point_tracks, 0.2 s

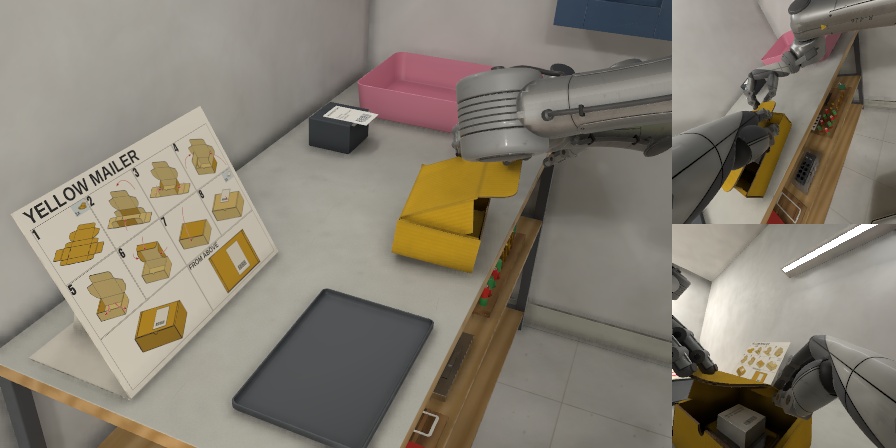R 264 -141 1392, -54 80 -26, -73 -60 -33, 1, tips 17 40 134, 24 54 132, 7 59 134, -11 56 129. L 399 -63 1238, 3 89 46, 52 38 -76, 41, tips 30 -105 101, 27 -154 105, 4 -168 107, -19 -157 105. Base. Camera 1512, 2 -85 -52
0: (497.4, 105.8, 1.424)
1: (472.0, 155.0, 1.396)
2: (465.0, 148.4, 1.389)
3: (0.017, 0.040, 0.134)
4: (0.024, 0.054, 0.132)
5: (0.007, 0.059, 0.134)
6: (-0.011, 0.056, 0.129)
10: (570.4, 122.0, 1.184)
11: (575.3, 193.1, 1.215)
12: (548.8, 181.5, 1.262)
13: (0.030, -0.105, 0.101)
14: (0.027, -0.154, 0.105)
15: (0.004, -0.168, 0.107)
16: (-0.019, -0.157, 0.105)
base: (0.000, 0.000, 0.000)

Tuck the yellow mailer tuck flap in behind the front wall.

0: (497.7, 104.5, 1.424)
1: (472.4, 153.7, 1.396)
2: (465.6, 147.3, 1.389)
3: (0.010, 0.068, 0.121)
4: (0.022, 0.048, 0.130)
5: (0.006, 0.053, 0.131)
10: (572.7, 129.0, 1.195)
11: (576.9, 198.0, 1.229)
12: (555.7, 190.2, 1.264)
13: (0.031, -0.104, 0.101)
14: (0.026, -0.157, 0.103)
15: (0.004, -0.157, 0.118)
